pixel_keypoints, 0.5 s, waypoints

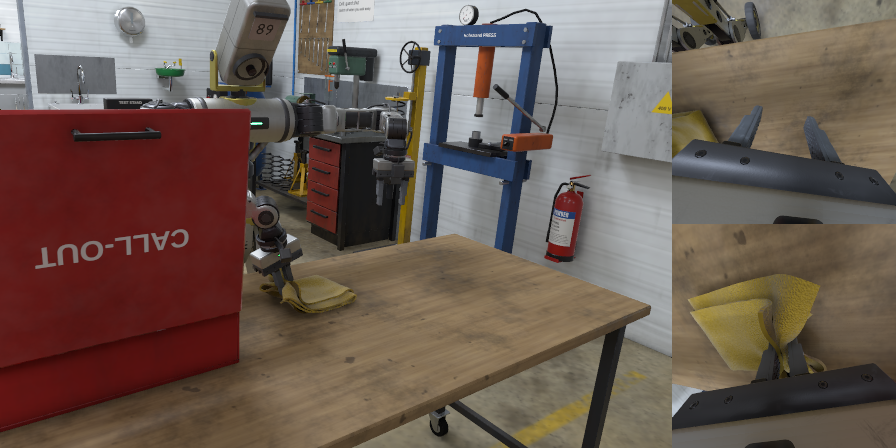R -119 155 1312, 19 87 45, -77 42 -49, 12. L 160 -68 1595, -5 96 28, 97 -2 26, 59. Base. Camera 573, 5 -96 -28

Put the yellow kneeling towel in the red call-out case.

R455416474463490461454493462 L557403500 B500500500
